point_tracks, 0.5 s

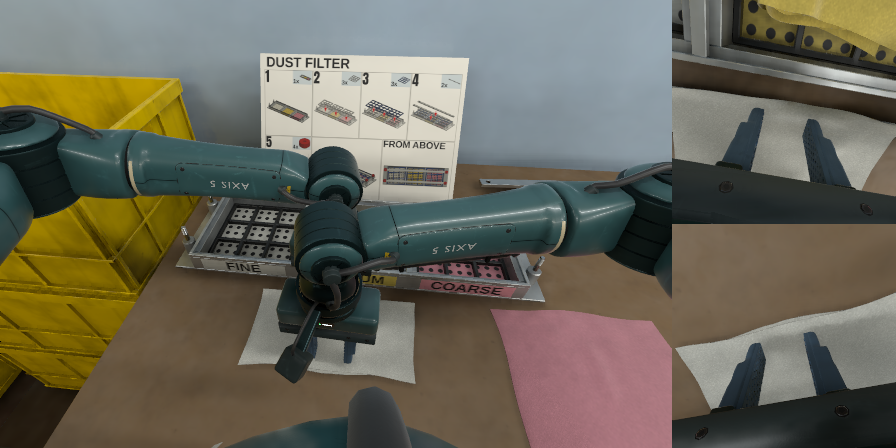R -8 171 443, 0 73 68, -99 -10 11, 38. L -4 103 514, 0 73 68, 99 11 -12, 39. Base. Head 6 43. Camera 467, 0 -73 -68
0: (328.3, 297.6, 0.362)
1: (350.7, 352.1, 0.440)
2: (308.3, 345.9, 0.446)
10: (332.4, 234.7, 0.432)
11: (351.2, 291.4, 0.510)
12: (314.3, 286.3, 0.517)
base: (0.000, 0.000, 0.000)
head: (0.099, 0.751)

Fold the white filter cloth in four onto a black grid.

0: (324.8, 303.4, 0.372)
1: (346.9, 355.5, 0.450)
2: (305.6, 349.3, 0.456)
10: (336.7, 243.7, 0.442)
11: (354.3, 298.0, 0.520)
12: (318.0, 293.1, 0.527)
